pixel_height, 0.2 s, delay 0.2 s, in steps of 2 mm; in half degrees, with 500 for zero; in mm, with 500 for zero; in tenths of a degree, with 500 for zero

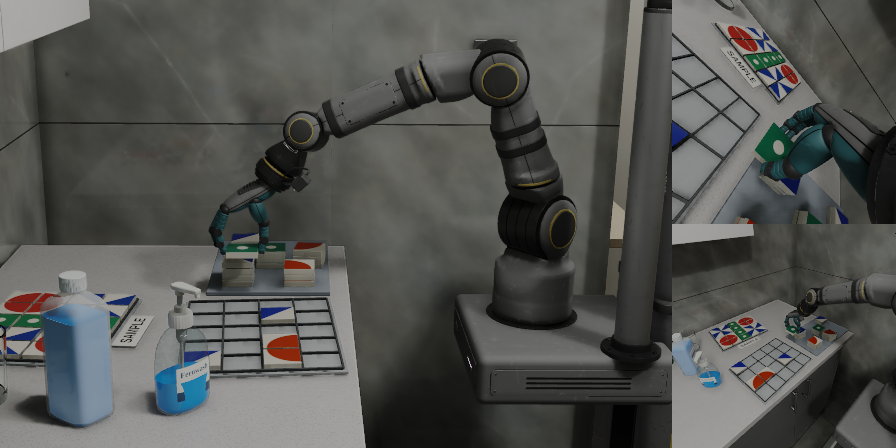R -149 492 1580, 0 100 0, -100 0 -4, 46, tips 13 9 104, 18 68 105, 4 68 105. Base. Camera 1490, 0 27 96, 100 -1 0

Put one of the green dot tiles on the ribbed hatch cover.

R214286487499496500485t500511499i500493499m500495499 B500500500
